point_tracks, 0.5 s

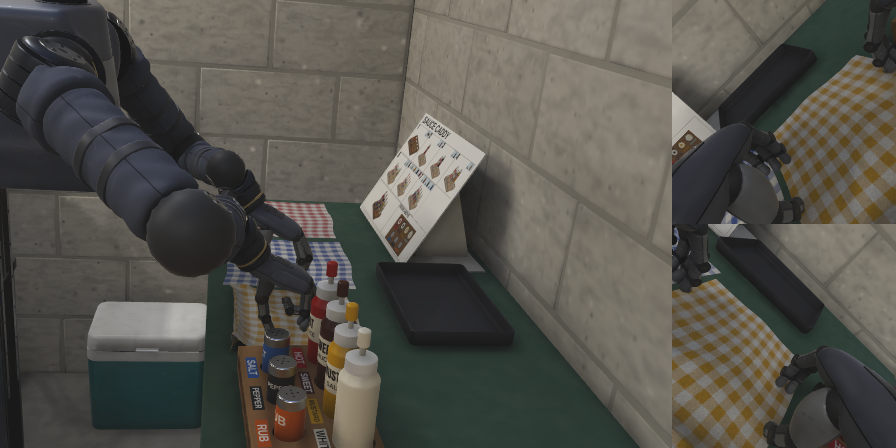R -81 162 1223, -3 94 35, 95 -8 30, 40, tips 15 19 124, 24 74 125, 7 74 126, -10 41 66, -21 39 60. L -103 94 1411, -2 95 32, -100 -4 3, 40, tips 15 -19 124, 21 -74 125, 4 -74 125, -12 -75 121, -28 -76 110. Base. Camera 605, 9 -94 -33
0: (285.8, 254.2, 1.181)
1: (267.5, 324.0, 1.214)
2: (303.1, 319.6, 1.232)
3: (0.015, 0.019, 0.124)
4: (0.024, 0.074, 0.125)
5: (0.007, 0.074, 0.126)
6: (-0.010, 0.041, 0.066)
7: (-0.021, 0.039, 0.060)
10: (280.4, 212.3, 1.372)
11: (264.6, 272.0, 1.411)
12: (296.2, 273.2, 1.410)
13: (0.015, -0.019, 0.124)
14: (0.021, -0.074, 0.125)
15: (0.004, -0.074, 0.125)
16: (-0.012, -0.075, 0.121)
17: (-0.028, -0.076, 0.110)
base: (0.000, 0.000, 0.000)

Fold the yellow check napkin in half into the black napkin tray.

0: (285.0, 266.4, 1.188)
1: (267.0, 335.6, 1.221)
2: (302.3, 330.6, 1.239)
4: (0.023, 0.075, 0.126)
5: (0.007, 0.074, 0.125)
6: (-0.010, 0.041, 0.065)
7: (-0.021, 0.040, 0.059)
10: (280.1, 223.5, 1.380)
11: (264.5, 282.5, 1.419)
12: (295.6, 283.8, 1.417)
17: (-0.028, -0.077, 0.110)
